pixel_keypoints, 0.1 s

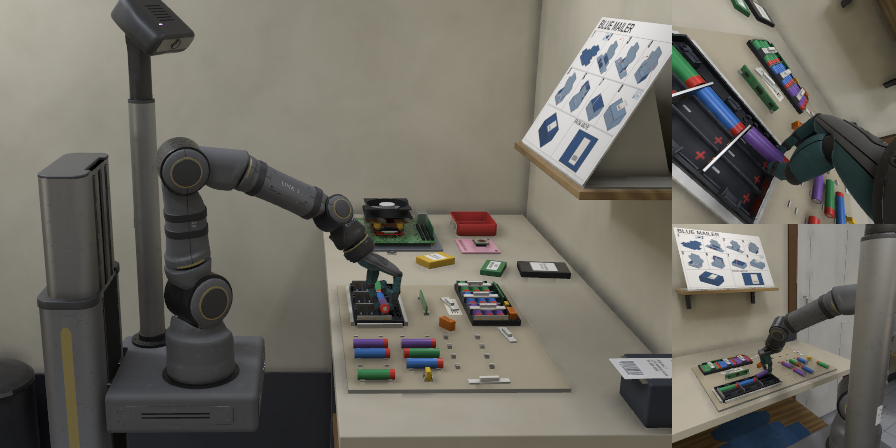R 97 162 1734, -1 98 17, 100 0 4, 5, tips 13 27 104, 13 52 105, 6 37 53. Base. Camera 668, 1 -96 -27

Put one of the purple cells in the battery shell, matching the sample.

R548533501542621501551621501t502517494i503483493m500500500 B500500500
